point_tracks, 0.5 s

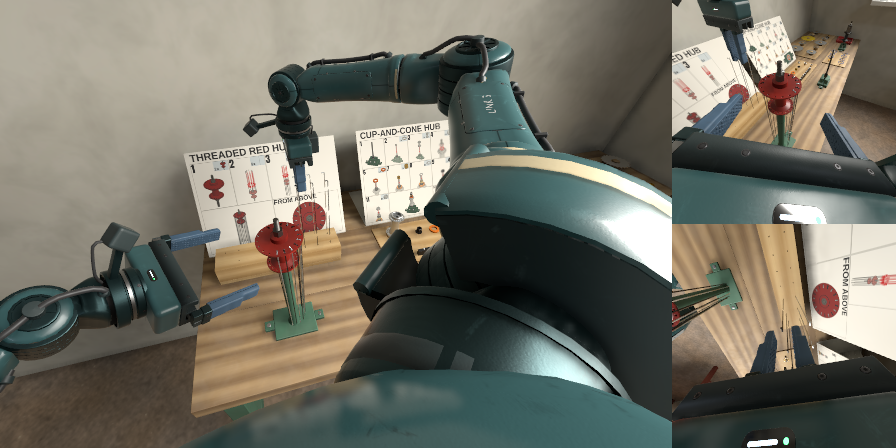R -82 -95 661, 0 73 68, -26 -66 70, 22. L -163 59 443, 67 -20 72, 63 66 -40, 110. Base. Head -55 43. Camera 659, 0 -73 -68
0: (293.9, 131.8, 0.579)
1: (300.8, 186.7, 0.646)
2: (297.6, 176.3, 0.676)
10: (138.3, 290.0, 0.358)
11: (250.5, 293.4, 0.417)
12: (209.4, 232.6, 0.470)
base: (0.000, 0.000, 0.000)
head: (-0.965, 0.750)

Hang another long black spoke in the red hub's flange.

0: (293.9, 131.8, 0.579)
1: (299.9, 183.9, 0.654)
2: (298.3, 178.9, 0.668)
10: (138.3, 290.0, 0.358)
11: (250.4, 293.4, 0.417)
12: (209.3, 232.6, 0.470)
head: (-0.964, 0.750)
